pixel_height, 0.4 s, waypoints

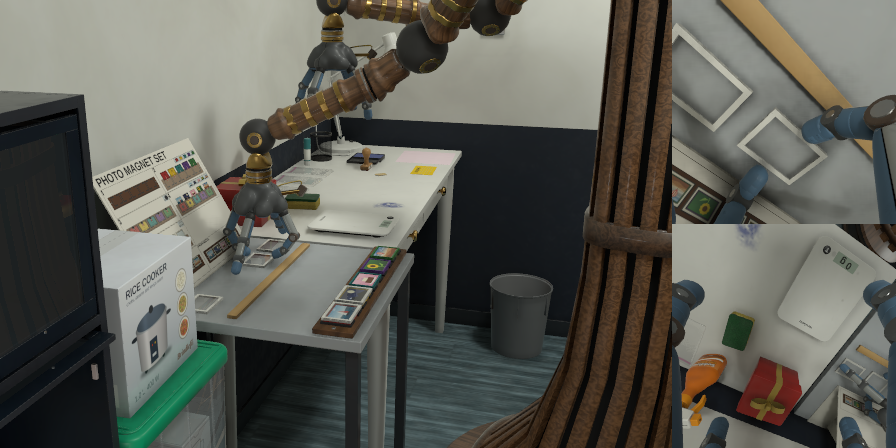R -10 328 2039, 0 100 0, -53 0 -85, 195, tips 0 -110 179, 109 0 179, 0 109 179, -109 0 179. L -177 615 1689, 0 100 0, 96 0 -29, 53, tips 0 36 166, 146 0 158, 0 -37 167, -146 0 157. Base. Camera 631, 0 30 95, 100 0 0

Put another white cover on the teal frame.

R331109302 L258255013500500500499t500500500i500500500m500501499r500500500 B500500500
